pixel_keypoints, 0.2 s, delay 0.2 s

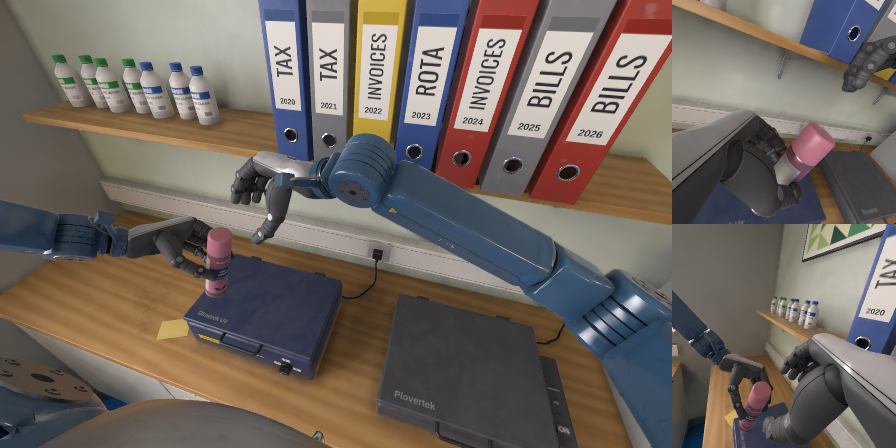R -173 -17 586, -57 63 52, -47 -77 43, 82, tips 21 15 177, 30 118 178, 6 118 178, -18 119 173, -39 122 155. L -283 93 710, 77 60 22, -23 58 -78, 45, tips 21 -27 177, 30 -92 178, 6 -94 178, -18 -92 173, -39 -90 155. Head 24 39. Camera 923, 0 -77 -63

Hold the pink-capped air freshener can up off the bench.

R436434564419524559402466557t500500500i500500500m500499500r500500500l500500500 L348507491383565493395545477t500462490i499521493m500510497r500506498
